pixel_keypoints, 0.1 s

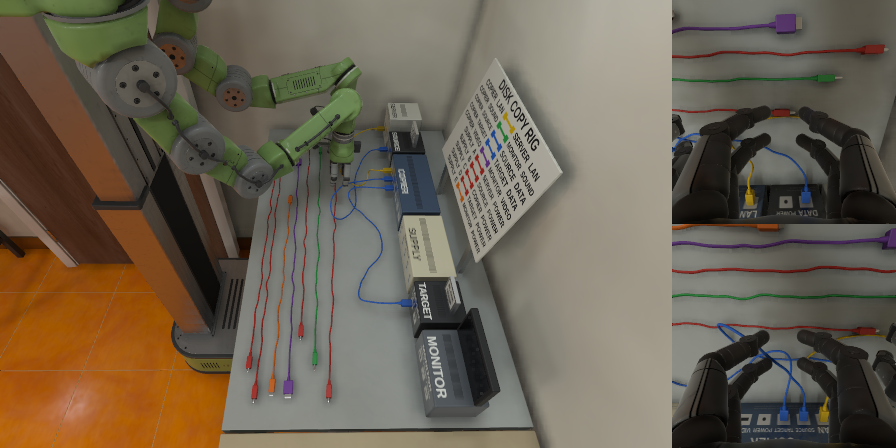R 8 -143 1143, -7 63 77, -3 -78 63, 30, tips 19 -23 146, 18 23 146, -18 23 146, -18 -23 147. L -1 -258 1239, -10 63 77, 4 -77 63, 29, tips 18 23 147, 18 -22 146, -18 -23 146, -18 23 147. Base. Camera 1677, 2 -63 -77

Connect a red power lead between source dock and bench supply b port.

R505382499502435502501422496t500500500i500500500m500500500r500500500 L503337499499376499498390499t500500500i500500500m500500500 B469485500
